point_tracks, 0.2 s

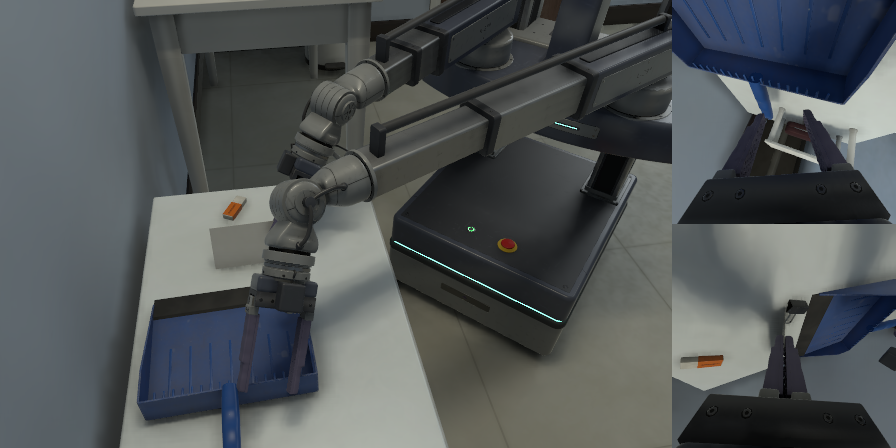R -107 9 947, -43 88 21, 17 30 -94, 1. L -88 207 705, -15 99 -5, 91 16 39, 56. Camera 1215, 0 -73 -69
0: (302.7, 166.7, 0.922)
1: (273.6, 226.5, 0.957)
2: (274.4, 230.3, 0.937)
10: (282.3, 290.2, 0.711)
11: (295.0, 383.0, 0.720)
12: (239.3, 380.2, 0.690)

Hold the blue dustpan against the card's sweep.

0: (302.6, 166.4, 0.922)
1: (273.6, 226.4, 0.956)
2: (274.3, 229.9, 0.937)
10: (257.6, 287.9, 0.710)
11: (268.5, 381.8, 0.716)
12: (211.8, 377.7, 0.684)
